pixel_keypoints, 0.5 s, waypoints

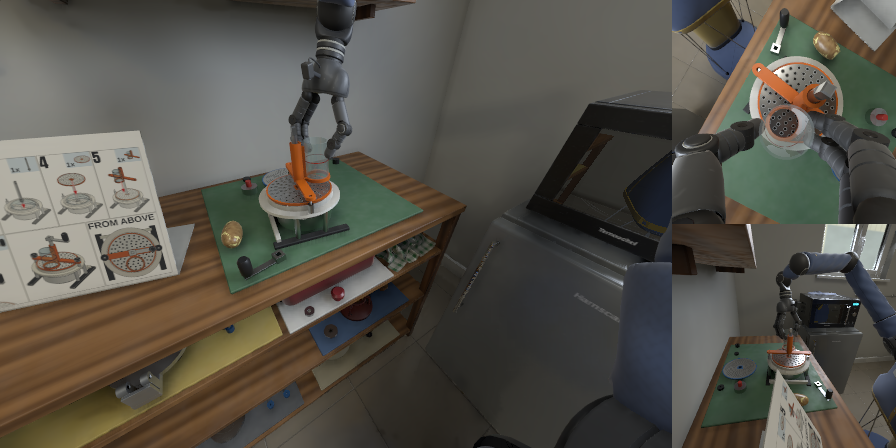R -46 -187 546, -18 91 39, -84 -34 42, 51, tips 0 -36 176, 15 37 178, -15 37 178. Base. Camera 386, 0 -79 -61

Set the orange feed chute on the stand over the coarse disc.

R488311518490396520472389508t500524493i500481496m500481496 B500500500
